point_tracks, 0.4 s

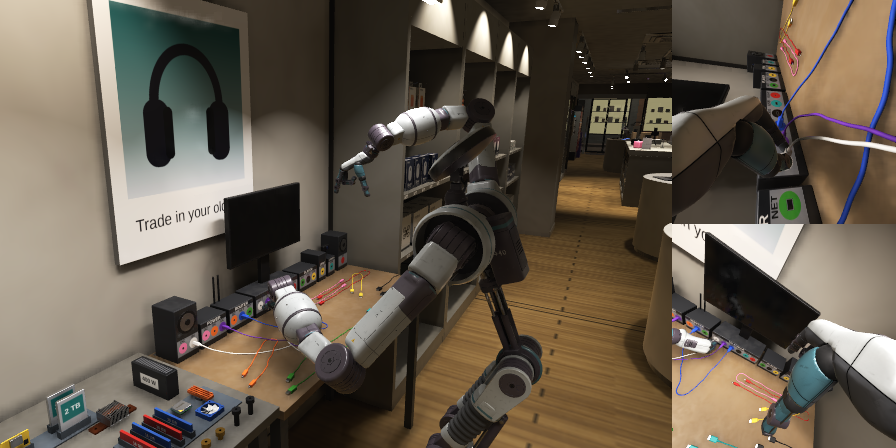R 64 -135 1930, -1 97 24, -86 -13 49, 85, tips 21 -14 152, 22 129 153, 8 55 93. L -276 330 1905, -65 54 54, -43 33 -84, 0, tips 20 -44 153, 24 -71 155, 9 -56 78. Base. Camera 835, 1 -97 -24
0: (350.9, 161.1, 1.902)
1: (361.8, 191.4, 1.905)
2: (339.4, 189.0, 1.956)
3: (0.021, -0.014, 0.152)
4: (0.022, 0.129, 0.153)
5: (0.008, 0.055, 0.093)
10: (284.4, 290.7, 1.840)
11: (265.8, 305.3, 1.896)
12: (268.5, 303.0, 1.913)
13: (0.020, -0.044, 0.153)
14: (0.024, -0.071, 0.155)
15: (0.009, -0.056, 0.078)
base: (0.000, 0.000, 0.000)

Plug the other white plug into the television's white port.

0: (351.0, 161.1, 1.902)
1: (361.9, 191.4, 1.905)
2: (339.4, 189.1, 1.956)
5: (0.008, 0.054, 0.093)
10: (283.9, 290.5, 1.841)
11: (265.2, 305.2, 1.898)
12: (268.0, 302.9, 1.914)
13: (0.022, -0.054, 0.150)
14: (0.025, -0.062, 0.153)
15: (0.009, -0.055, 0.079)
